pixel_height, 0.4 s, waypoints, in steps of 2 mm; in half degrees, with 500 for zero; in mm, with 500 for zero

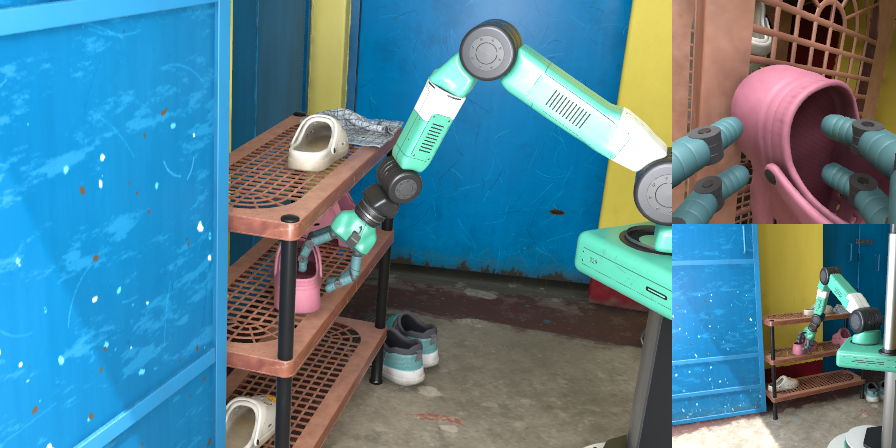R 1 731 1744, -58 81 2, -81 -58 9, 50, tips 19 -34 146, 18 32 146, -18 34 146, -18 -33 146. Camera 1231, 2 34 94, 100 -5 0

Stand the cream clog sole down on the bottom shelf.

R372250284503500506503t500499500i500503500m500501500r500498500
